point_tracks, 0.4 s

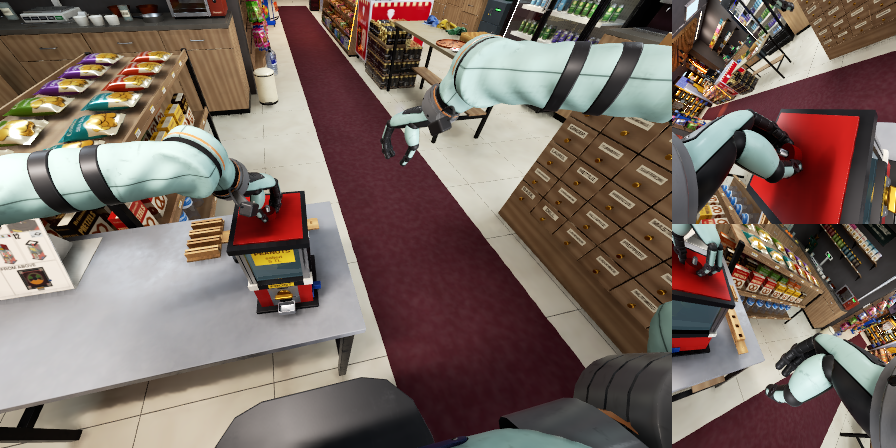R 124 -138 506, -1 66 75, -66 -57 49, 22, tips 13 22 104, 18 57 105, 4 57 105. L -136 -25 506, -1 66 75, -42 68 -60, 19, tips 13 -22 104, 18 -53 105, 3 -54 105. Base. Head -12 45. Camera 672, 1 -66 -75
0: (409.4, 94.3, 0.416)
1: (403.7, 160.5, 0.496)
2: (387.5, 151.5, 0.516)
3: (0.013, 0.022, 0.104)
4: (0.018, 0.057, 0.105)
5: (0.004, 0.057, 0.105)
10: (254.8, 161.5, 0.415)
11: (263.2, 217.2, 0.494)
12: (274.2, 204.9, 0.517)
13: (0.013, -0.022, 0.104)
14: (0.018, -0.053, 0.105)
15: (0.003, -0.054, 0.105)
base: (0.000, 0.000, 0.000)
head: (-0.208, 0.787)

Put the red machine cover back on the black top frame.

0: (409.4, 94.4, 0.416)
1: (403.8, 160.5, 0.496)
2: (387.6, 151.5, 0.517)
10: (254.7, 161.3, 0.416)
11: (263.0, 217.0, 0.495)
12: (274.0, 204.8, 0.518)
13: (0.013, -0.021, 0.104)
14: (0.018, -0.054, 0.105)
15: (0.003, -0.055, 0.105)
head: (-0.206, 0.787)
